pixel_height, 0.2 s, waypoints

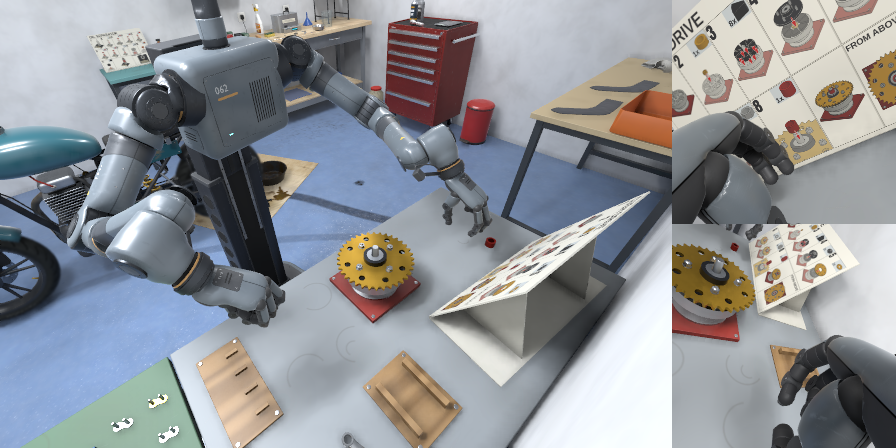R -169 477 313, 0 100 0, 100 0 0, 7, tips 17 30 108, 25 63 109, 6 44 74, -13 40 67. L 291 548 603, 1 100 -1, -76 1 65, 48, tips 17 -14 124, 26 -77 124, 6 -79 124, -13 -40 66. Base. Camera 668, -4 66 75, 100 6 0

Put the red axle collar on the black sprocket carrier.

R256313191500500500501t500500500i500500500m500500500r500500500 L475226101500497499498t500499500i500499500m500501500r500500500 B500500500
